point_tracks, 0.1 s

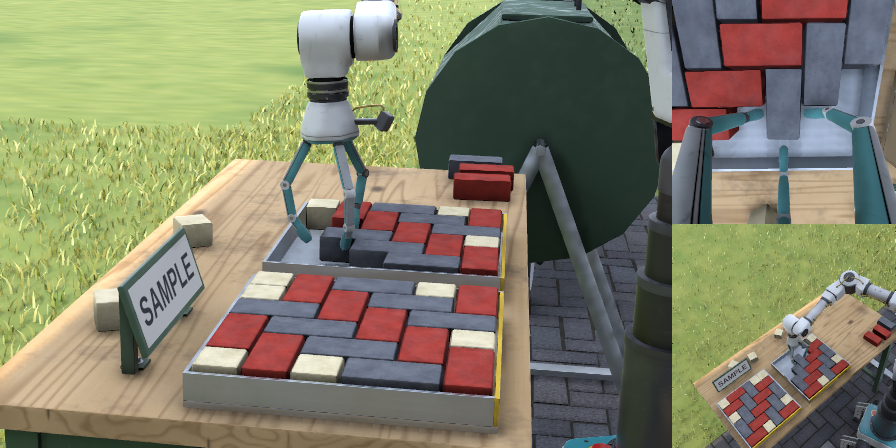R -2 16 1660, 4 96 26, -64 23 -73, 69, tips 0 -41 199, 36 20 199, -36 20 200. Base. Camera 518, 2 -96 -28
0: (329.8, 154.8, 1.628)
1: (352.5, 227.0, 1.693)
2: (313.9, 241.5, 1.627)
3: (0.000, -0.041, 0.199)
4: (0.036, 0.020, 0.199)
5: (-0.036, 0.020, 0.200)
base: (0.000, 0.000, 0.000)

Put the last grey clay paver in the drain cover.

0: (329.7, 150.8, 1.627)
1: (352.4, 223.2, 1.692)
2: (313.7, 237.5, 1.626)
3: (0.000, -0.042, 0.200)
